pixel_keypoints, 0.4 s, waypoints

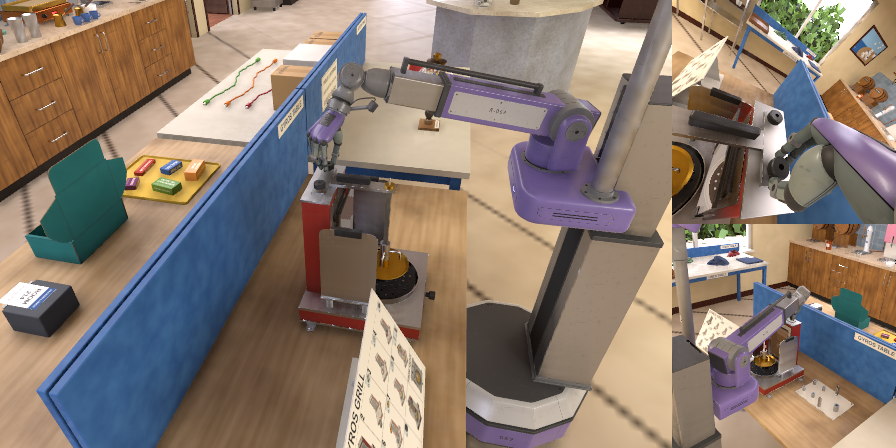R -21 -164 1247, 2 81 59, -66 45 -60, 24, tips 15 28 122, 24 68 123, 7 67 123, -9 31 77, -18 32 69. Base. Camera 1021, -1 -81 -59

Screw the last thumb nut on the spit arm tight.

R490346500497409489487408511t502521492i498487497m499488495r500498494l502499493 B500500500
